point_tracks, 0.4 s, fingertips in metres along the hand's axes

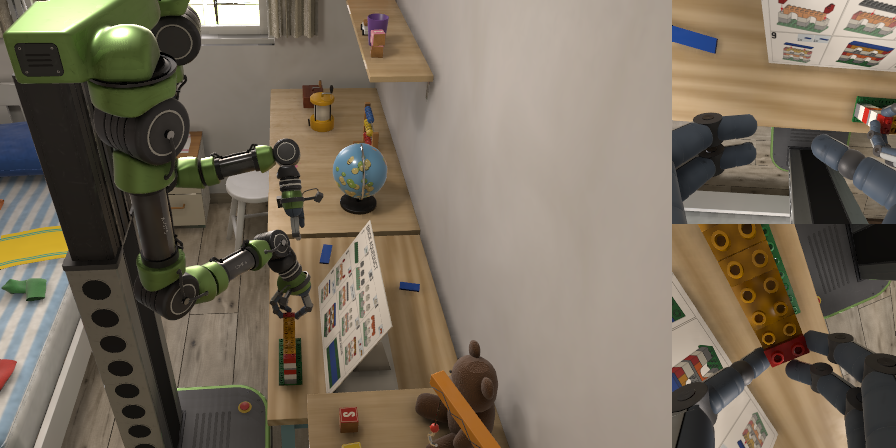R -125 246 1643, -13 78 61, -97 -23 9, 17, tips 0 -19 145, 12 23 146, -12 8 143. L -107 26 1696, 10 78 62, 5 62 -78, 39, tips 0 29 130, 12 -27 131, -12 -27 131. Base. Camera 1305, 2 -80 -61
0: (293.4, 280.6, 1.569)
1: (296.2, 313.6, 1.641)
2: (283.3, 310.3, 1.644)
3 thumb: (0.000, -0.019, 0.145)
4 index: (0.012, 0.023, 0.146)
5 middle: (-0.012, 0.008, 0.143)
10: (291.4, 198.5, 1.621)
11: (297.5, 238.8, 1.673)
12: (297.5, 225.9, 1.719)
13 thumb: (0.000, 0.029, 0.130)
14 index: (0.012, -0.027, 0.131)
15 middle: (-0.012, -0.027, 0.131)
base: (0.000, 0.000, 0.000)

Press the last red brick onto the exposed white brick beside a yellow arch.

0: (293.3, 282.3, 1.573)
1: (293.5, 314.4, 1.645)
2: (285.8, 312.5, 1.647)
3 thumb: (0.000, -0.008, 0.141)
4 index: (0.012, 0.005, 0.141)
10: (291.4, 198.5, 1.621)
11: (297.6, 238.8, 1.673)
12: (297.5, 225.9, 1.719)
13 thumb: (0.000, 0.028, 0.129)
15 middle: (-0.012, -0.027, 0.130)
